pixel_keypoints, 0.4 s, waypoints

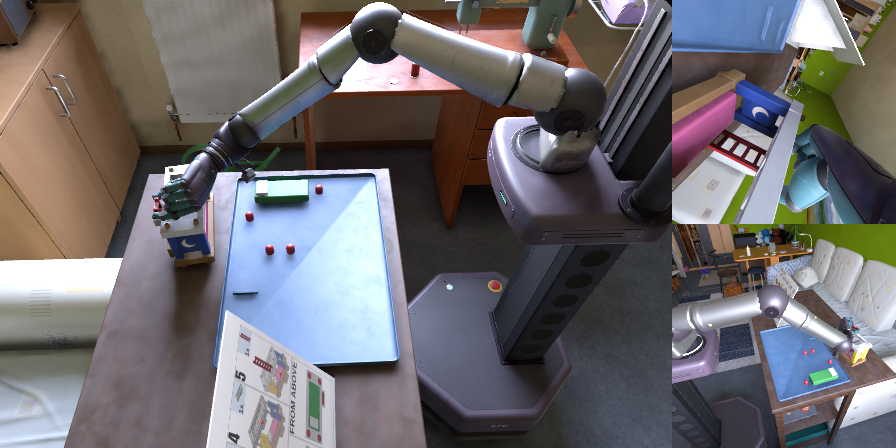R -358 -37 976, -94 33 6, 22 75 -62, 20, tips 14 22 124, 15 71 126, 7 44 70, -10 41 62, -21 40 56. Base. Camera 872, -1 -63 -77

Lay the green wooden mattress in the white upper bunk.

R376433485321450487321475482t500496500i500504500m500500503r500500502l500500502 B500500500
